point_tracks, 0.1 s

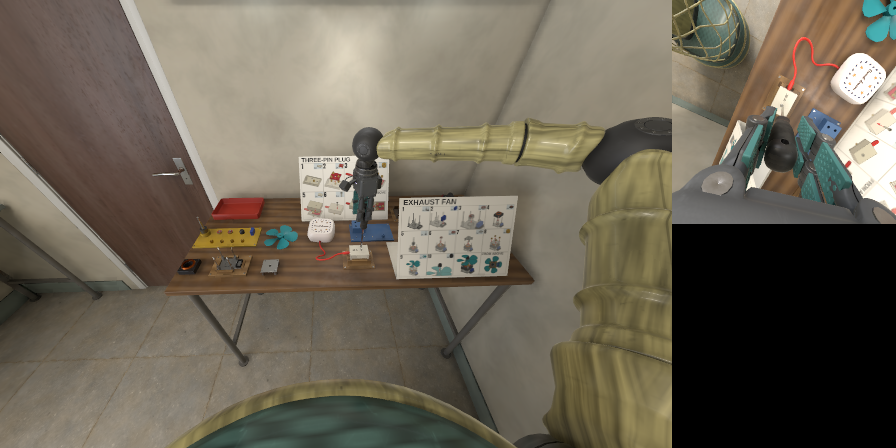R 88 -39 752, 0 75 66, -23 -64 73, 31. Camera 709, 0 -75 -66
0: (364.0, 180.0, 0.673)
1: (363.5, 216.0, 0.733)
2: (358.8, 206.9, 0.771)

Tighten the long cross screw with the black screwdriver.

0: (364.3, 180.2, 0.670)
1: (365.9, 214.9, 0.737)
2: (356.9, 208.8, 0.762)
